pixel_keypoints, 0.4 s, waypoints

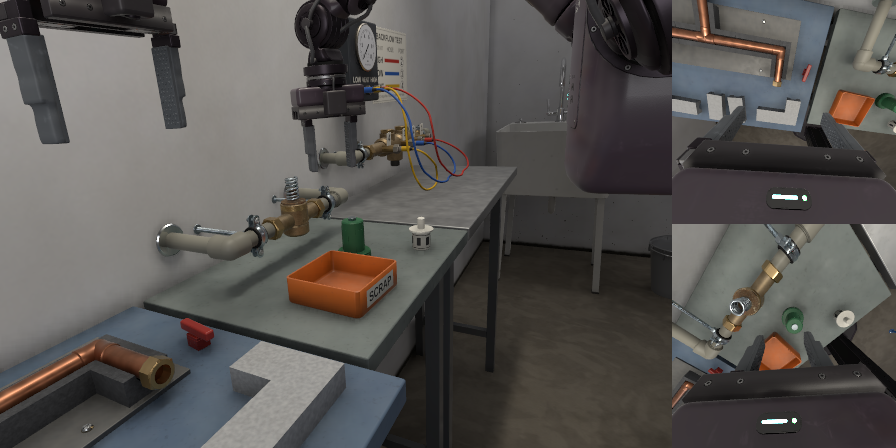R -6 -104 716, 7 95 29, 94 -16 29, 56. L -185 -89 369, 7 96 29, 43 -29 86, 110. Base. Camera 278, -7 -96 -28

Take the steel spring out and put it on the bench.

R449299532440411534472404527 L252126500 B500500500
